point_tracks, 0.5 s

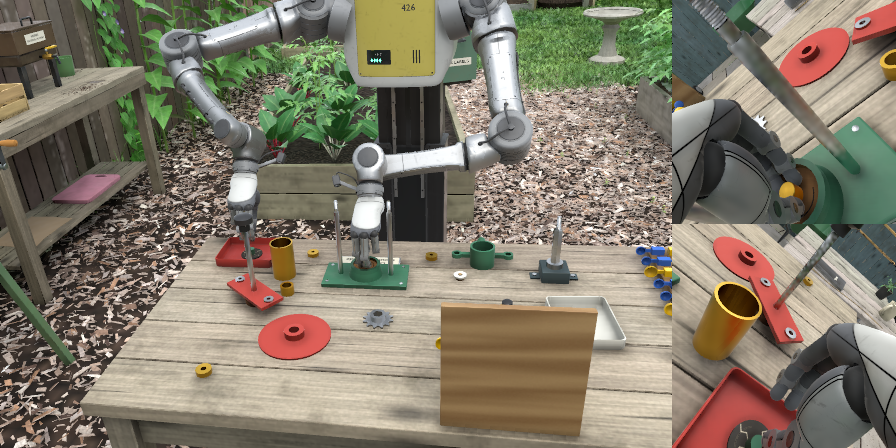R -216 19 1519, 4 89 46, -15 46 -88, 27, tips 15 29 134, 25 72 136, 7 72 135, -11 45 64. L 68 84 1405, 11 89 43, 18 -45 88, 9, tips 16 -36 134, 26 -61 135, 7 -61 135, -11 -47 60. Base. Camera 754, -7 -89 -44
0: (244.7, 187.5, 1.464)
1: (252.5, 226.3, 1.540)
2: (247.4, 235.1, 1.498)
3: (0.015, 0.029, 0.134)
4: (0.025, 0.072, 0.136)
5: (0.007, 0.072, 0.135)
6: (-0.011, 0.045, 0.064)
10: (359.1, 212.9, 1.353)
11: (364.7, 255.8, 1.418)
12: (363.1, 261.9, 1.393)
13: (0.016, -0.036, 0.134)
14: (0.026, -0.061, 0.135)
15: (0.007, -0.061, 0.135)
16: (-0.011, -0.047, 0.060)
base: (0.000, 0.000, 0.000)

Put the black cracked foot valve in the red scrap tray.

0: (265.7, 174.3, 1.368)
1: (273.9, 213.4, 1.460)
2: (269.4, 229.4, 1.383)
3: (0.011, 0.009, 0.134)
4: (0.025, 0.093, 0.136)
5: (0.007, 0.093, 0.135)
6: (-0.011, 0.044, 0.071)
10: (359.2, 213.1, 1.353)
11: (364.6, 256.9, 1.414)
12: (363.4, 261.2, 1.397)
13: (0.010, -0.055, 0.127)
14: (0.023, -0.051, 0.131)
15: (0.006, -0.052, 0.131)
